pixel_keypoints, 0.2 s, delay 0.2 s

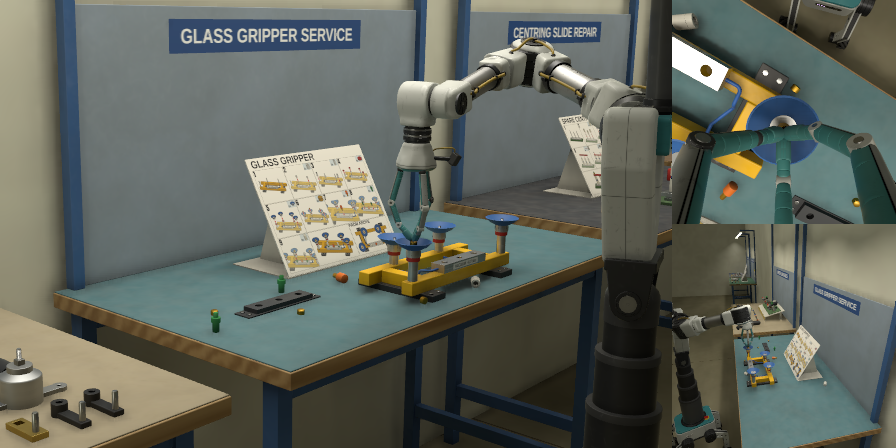R 167 25 2138, -2 98 21, -65 15 -75, 0, tips 0 -6 199, 5 2 199, -5 2 200. Base. Camera 618, 2 -98 -21

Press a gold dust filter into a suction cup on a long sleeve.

R578443501580524501574526501t500509497i489495496m511495496 B500500500
